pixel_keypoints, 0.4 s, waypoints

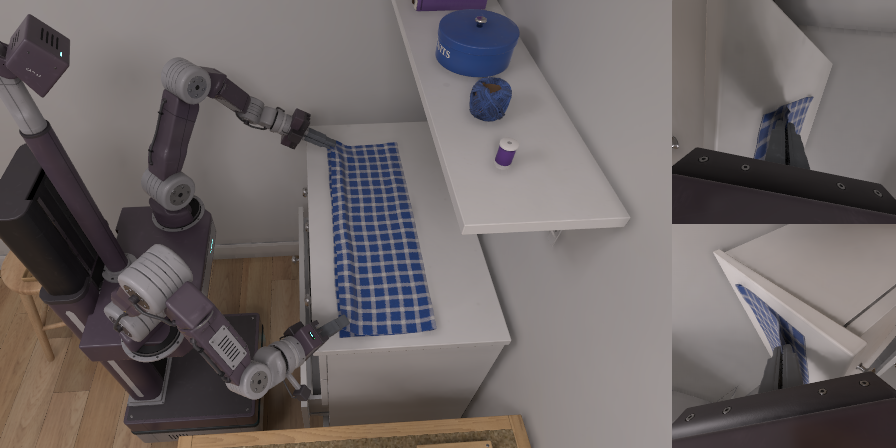R 12 221 1054, 67 -24 70, -47 59 65, 2. L -15 -246 1449, 88 32 35, 47 -59 -65, 2. Camera 1842, 0 -65 -76

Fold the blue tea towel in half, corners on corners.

R462684509503647509500652505 L456363508493382508490386504
